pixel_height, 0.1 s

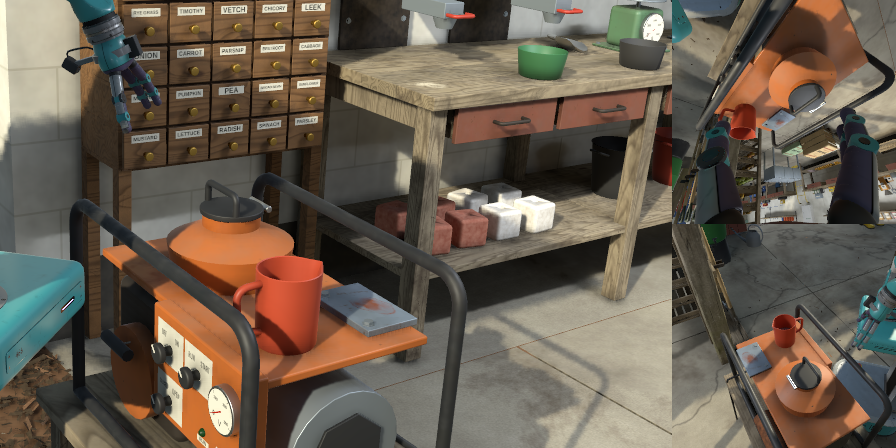R -286 408 1577, 39 92 3, 14 -10 98, 106, tips 0 -63 122, 10 62 123, -10 62 123. Camera 700, 2 34 94, 100 -7 0

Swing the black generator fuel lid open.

R151133253502499479500i500500500m500500500
